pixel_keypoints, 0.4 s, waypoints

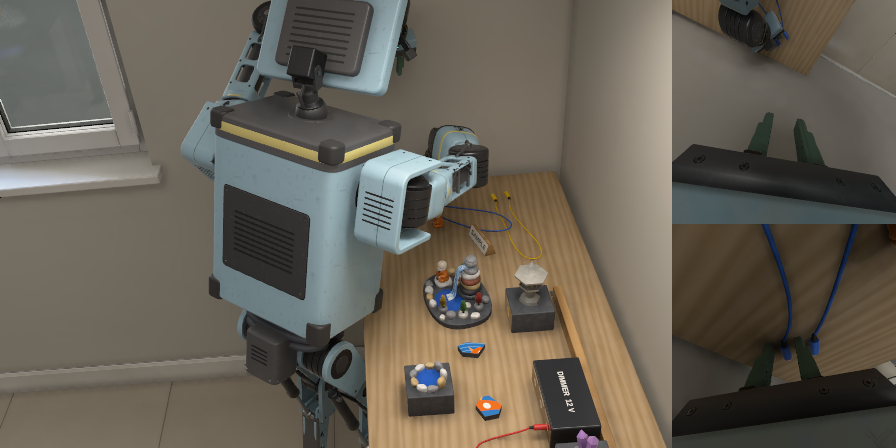R 254 -91 2386, -21 67 72, -50 56 -66, 30. L 147 -404 2141, 2 56 83, -97 20 -12, 30. Base. Camera 1398, -10 -79 -60

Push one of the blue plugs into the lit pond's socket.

R596411501 L556221500 B500500500
